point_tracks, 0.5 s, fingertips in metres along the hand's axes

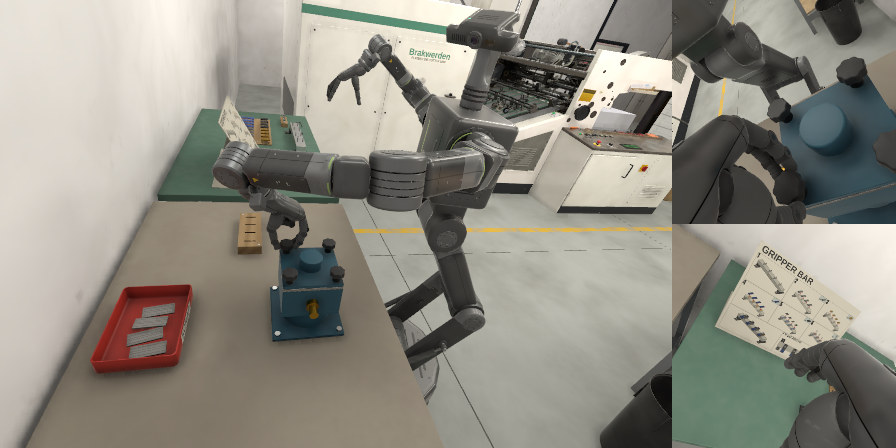R 33 -488 1269, -13 83 54, -99 -12 -5, 96, tips 15 -12 123, 21 106 124, 4 106 125, -13 107 122, -28 104 102. L -115 45 754, -13 83 54, -91 13 -40, 26, tips 15 -25 125, 24 -66 126, 6 -67 125, -11 -43 56, -22 -42 51. Base. Camera 641, 13 -83 -54
0: (347.9, 65.7, 1.204)
1: (357.9, 101.1, 1.272)
2: (328.8, 97.0, 1.266)
3 thumb: (0.015, -0.012, 0.123)
4 index: (0.021, 0.106, 0.124)
5 middle: (0.004, 0.106, 0.125)
6 ring: (-0.013, 0.107, 0.122)
7 little: (-0.028, 0.104, 0.102)
10: (288.3, 197.4, 0.689)
11: (276.1, 243.6, 0.745)
12: (295.3, 240.6, 0.763)
13 thumb: (0.015, -0.025, 0.125)
14 index: (0.024, -0.066, 0.126)
15 middle: (0.006, -0.067, 0.125)
16 ring: (-0.011, -0.043, 0.056)
17 little: (-0.022, -0.042, 0.051)
base: (0.000, 0.000, 0.000)

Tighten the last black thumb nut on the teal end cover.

0: (348.0, 65.7, 1.203)
1: (358.0, 101.1, 1.271)
2: (328.8, 97.0, 1.265)
10: (288.3, 197.7, 0.689)
11: (279.3, 248.8, 0.732)
12: (292.0, 236.4, 0.777)
13 thumb: (0.015, -0.020, 0.124)
14 index: (0.024, -0.073, 0.125)
15 middle: (0.006, -0.072, 0.125)
16 ring: (-0.010, -0.039, 0.060)
17 little: (-0.021, -0.040, 0.056)
